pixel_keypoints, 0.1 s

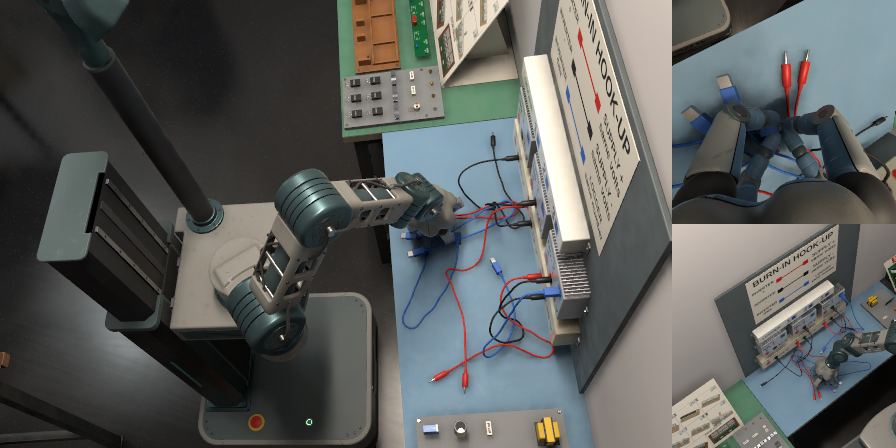R 231 -13 1523, 29 14 95, 86 -47 -19, 12, tips 0 -21 155, 11 0 150, 0 10 150, -19 0 154. Base. Camera 1377, -16 -47 -87

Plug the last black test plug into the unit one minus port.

R593479502597495501605489502t500500500i500500500m500500500r501500499 B500500500
